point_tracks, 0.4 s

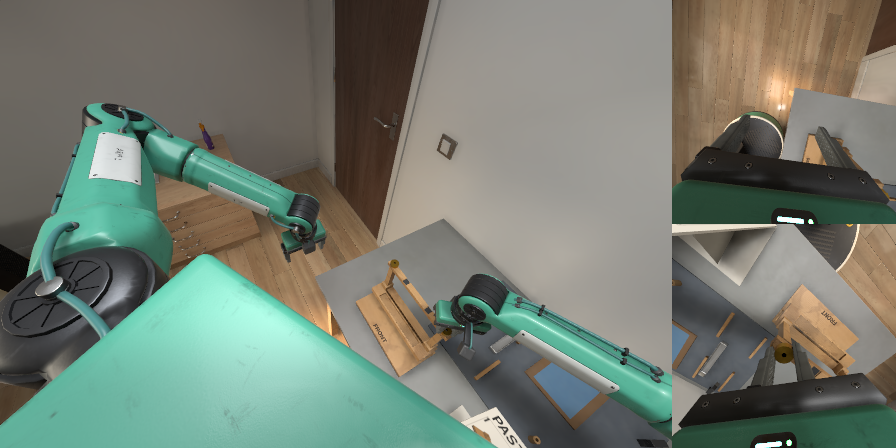R 293 281 642, 1 65 76, -98 -16 14, 26. L -95 84 741, -9 52 85, 89 -35 30, 97. Base. Head 32 50. Camera 934, 0 -64 -77
0: (463.8, 312.4, 0.551)
1: (454.7, 331.0, 0.639)
2: (436.7, 327.1, 0.646)
10: (302.6, 231.3, 0.639)
11: (321.0, 243.3, 0.758)
12: (285.6, 257.8, 0.723)
base: (0.000, 0.000, 0.000)
head: (0.562, 0.872)

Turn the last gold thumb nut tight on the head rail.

0: (463.5, 313.2, 0.552)
1: (451.2, 337.1, 0.631)
2: (439.5, 322.5, 0.655)
10: (302.7, 231.3, 0.639)
11: (321.1, 243.3, 0.759)
12: (285.6, 257.8, 0.724)
